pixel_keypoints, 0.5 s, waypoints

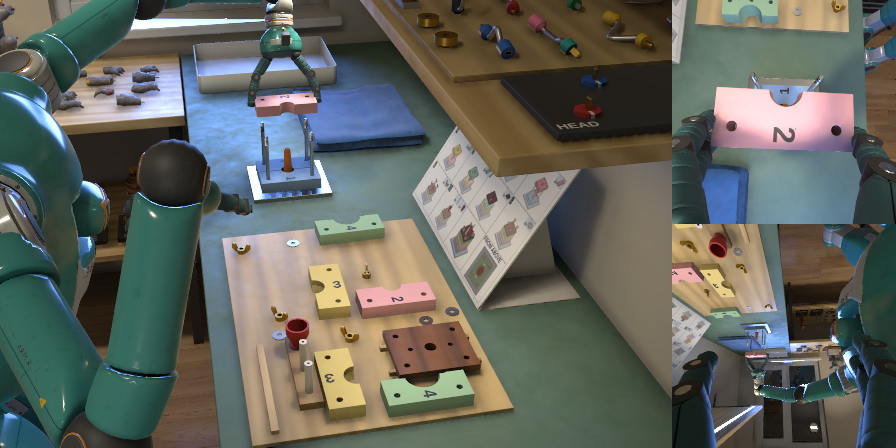R -193 -14 1077, -12 16 98, -99 9 -13, 126, tips 0 -75 146, 12 74 147, -12 74 147. L -111 -272 1779, 7 99 9, -98 8 -15, 125, tips 0 72 146, 12 -70 147, -12 -70 147. Base. Camera 877, 0 -86 -52

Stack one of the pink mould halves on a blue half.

R346456500t500500500i500500500m500500500 L444236505419323505478317504t500464505i500530504m500530505 B500500500
